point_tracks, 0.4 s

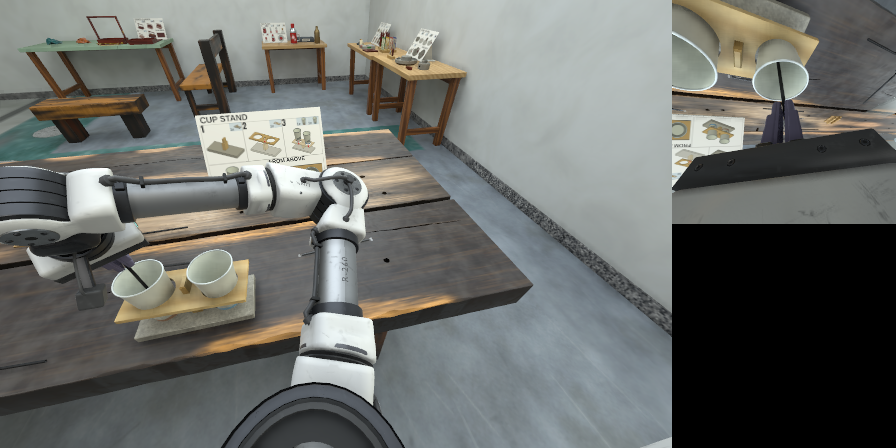R -384 70 438, -34 39 86, -73 47 -50, 5. Base. Camera 557, 0 -73 -68
0: (85.1, 239.7, 0.335)
1: (129.1, 258.1, 0.444)
2: (113.0, 265.6, 0.432)
base: (0.000, 0.000, 0.000)

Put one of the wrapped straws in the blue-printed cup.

0: (85.1, 239.8, 0.335)
1: (135.9, 254.8, 0.450)
2: (105.5, 269.1, 0.426)
